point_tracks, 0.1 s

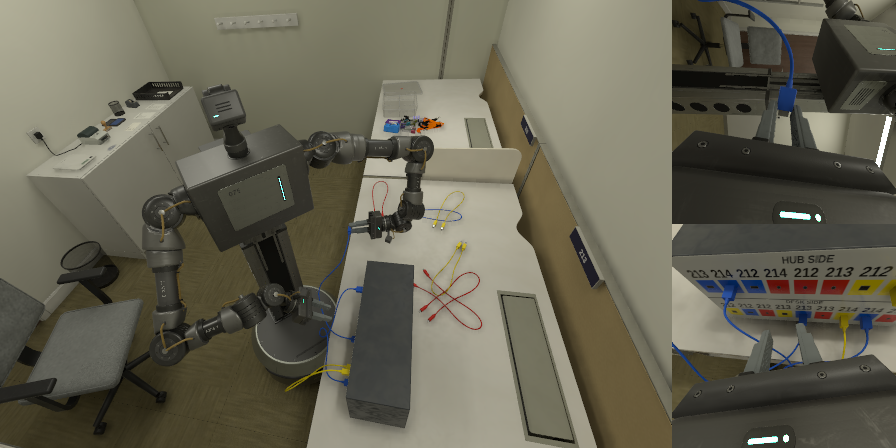R -30 301 1064, 83 37 41, 7 66 -74, 34. L 66 17 1291, -99 13 -6, -7 -82 -57, 20. Base. Camera 1127, -9 -70 -71
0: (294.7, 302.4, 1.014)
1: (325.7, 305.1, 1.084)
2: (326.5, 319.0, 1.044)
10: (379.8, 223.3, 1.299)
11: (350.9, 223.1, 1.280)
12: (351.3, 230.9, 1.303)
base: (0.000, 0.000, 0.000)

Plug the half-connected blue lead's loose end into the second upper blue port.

0: (300.3, 297.9, 1.008)
1: (330.0, 295.3, 1.087)
2: (334.9, 306.9, 1.045)
10: (379.3, 227.2, 1.291)
11: (351.3, 226.7, 1.261)
12: (350.7, 230.5, 1.274)
